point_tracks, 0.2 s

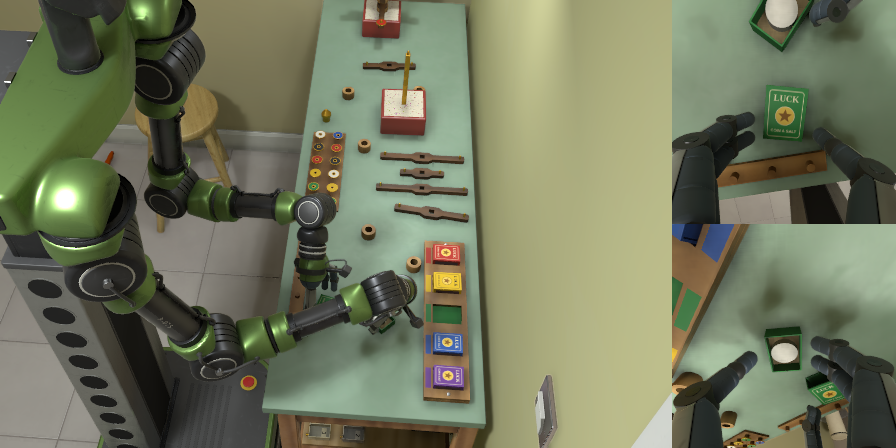R 111 206 1714, -16 47 87, -75 51 -42, 58, tips 0 -38 145, 12 37 147, -12 37 147. L -29 172 1740, 17 67 73, -33 73 -60, 63, tips 0 41 145, 12 -40 147, -12 -39 147. Base. Camera 2259, 0 -63 -77
0: (396.0, 293.2, 1.610)
1: (396.4, 304.5, 1.730)
2: (371.4, 324.0, 1.698)
3: (0.000, -0.038, 0.145)
4: (0.012, 0.037, 0.147)
5: (-0.012, 0.037, 0.147)
10: (312.2, 265.3, 1.653)
11: (316.0, 312.6, 1.715)
12: (328.2, 283.9, 1.765)
13: (0.000, 0.041, 0.145)
14: (0.012, -0.040, 0.147)
15: (-0.012, -0.039, 0.147)
base: (0.000, 0.000, 0.000)

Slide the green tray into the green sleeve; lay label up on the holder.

0: (395.4, 298.7, 1.625)
1: (394.5, 310.5, 1.743)
2: (372.4, 327.9, 1.714)
3: (0.000, -0.033, 0.145)
4: (0.012, 0.032, 0.147)
5: (-0.012, 0.032, 0.147)
10: (312.4, 269.7, 1.666)
11: (316.7, 315.0, 1.731)
12: (327.6, 289.3, 1.775)
13: (0.000, 0.036, 0.145)
14: (0.012, -0.035, 0.147)
15: (-0.012, -0.034, 0.147)
